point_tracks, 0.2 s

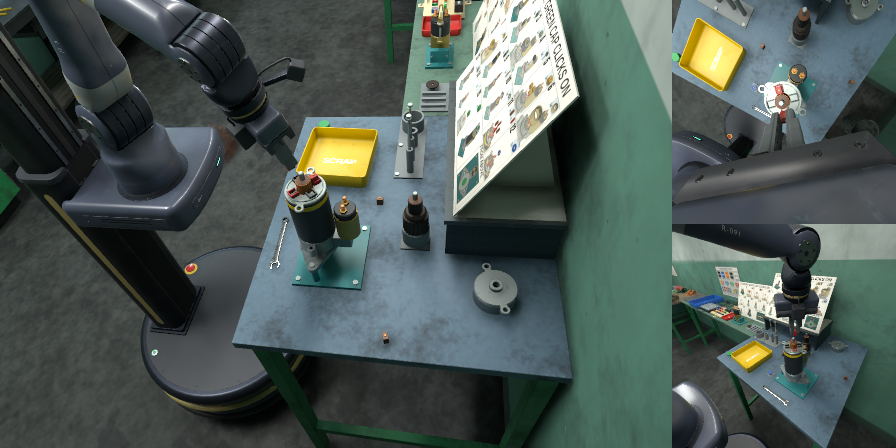R -81 -107 766, 35 50 80, 57 56 -60, 9. Base. Camera 793, -14 -63 -76
0: (249.4, 106.5, 0.670)
1: (281.0, 153.3, 0.774)
2: (290.1, 161.7, 0.757)
base: (0.000, 0.000, 0.000)

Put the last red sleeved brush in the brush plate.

0: (248.2, 122.3, 0.682)
1: (278.3, 165.7, 0.788)
2: (287.1, 173.2, 0.773)
